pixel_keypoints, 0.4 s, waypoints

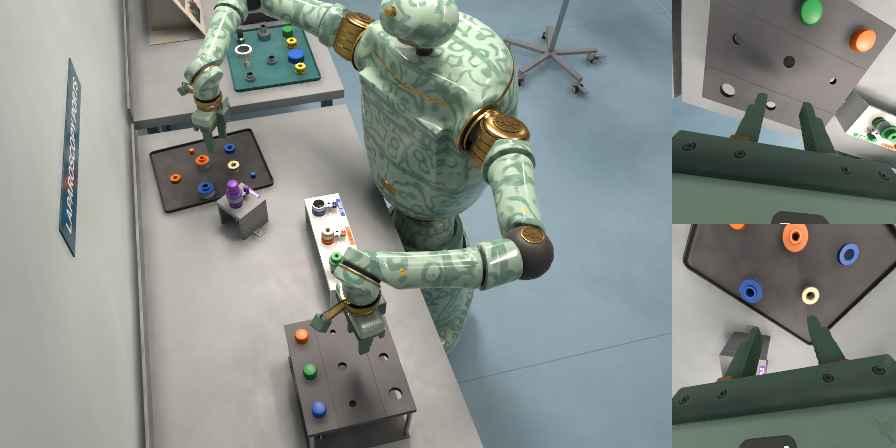R -313 -218 1625, 1 66 75, 35 -71 62, 54. L 42 213 1160, 1 65 76, -39 -70 60, 40. Base. Camera 1254, 0 -65 -76

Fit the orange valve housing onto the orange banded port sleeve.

R356326553357391551369366550 L523616500515648500528687500 B500500500
